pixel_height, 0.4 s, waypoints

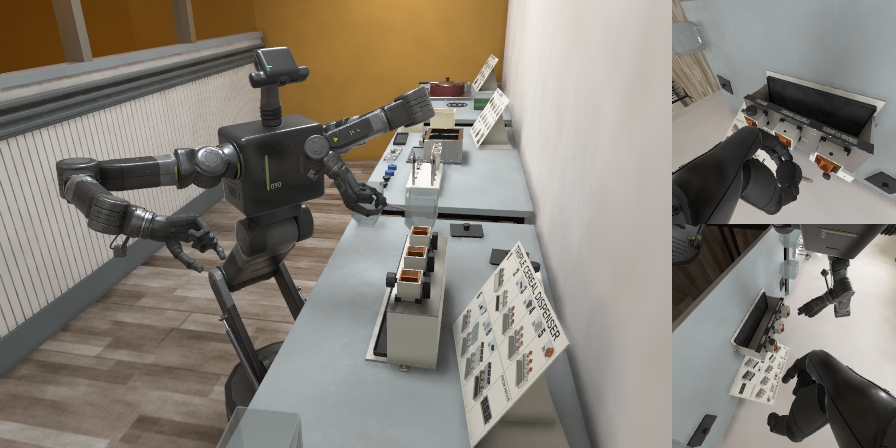R -286 489 958, 70 51 -50, 59 -2 81, 29, tips 15 17 124, 15 78 126, 6 44 74, -10 40 65, -22 39 59. L 94 518 1330, 91 36 20, 9 -64 76, 28, tips 16 -24 124, 25 -66 126, 7 -67 125, -10 -43 56, -22 -42 51. Base. Camera 831, -2 40 92, 100 4 0

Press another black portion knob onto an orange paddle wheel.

R208260342500500500499t500500500i500500500m500500499r500500500l500500500 L355220272526530478485t503471490i497515495m499513495r500500500l500500500 B500500500
